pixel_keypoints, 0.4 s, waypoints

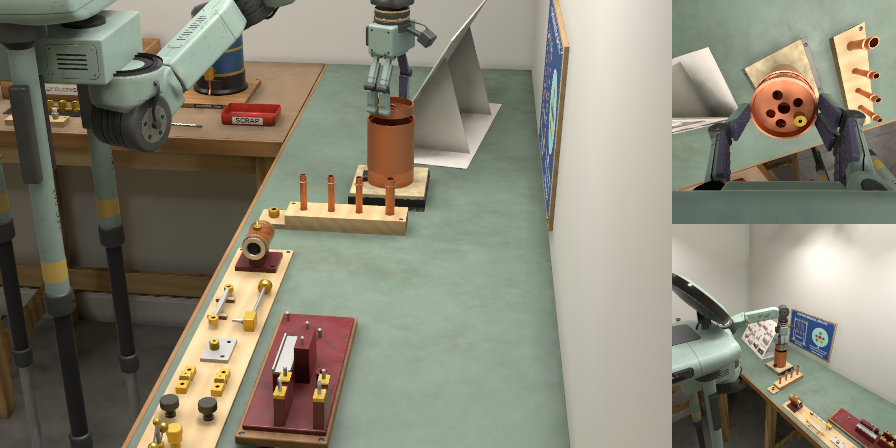R 103 -230 1865, 2 90 43, -54 37 -75, 82. Camera 783, -1 -90 -43

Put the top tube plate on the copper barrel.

R555224501567309499541329503
